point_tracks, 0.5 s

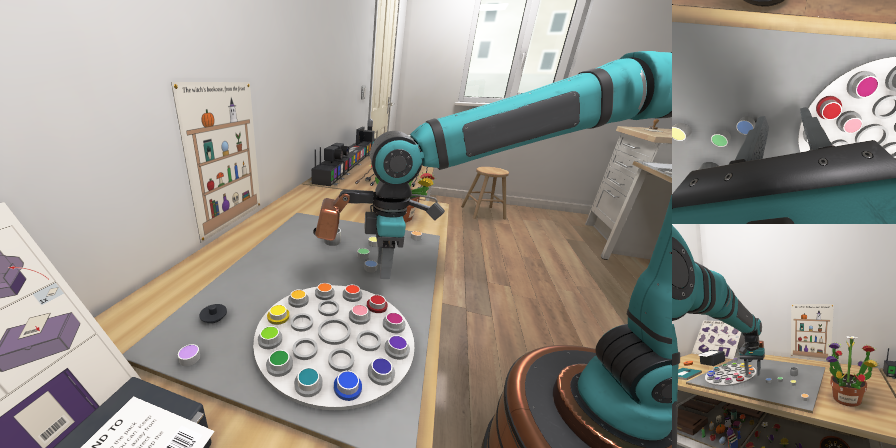R 99 86 646, -2 91 42, -4 42 -91, 46. Camera 417, 2 -91 -42
0: (388.4, 210.7, 0.596)
1: (381.5, 256.2, 0.676)
2: (384.5, 273.4, 0.616)

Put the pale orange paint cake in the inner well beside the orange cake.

0: (407.5, 192.1, 0.698)
1: (399.2, 233.5, 0.778)
2: (403.9, 246.4, 0.718)
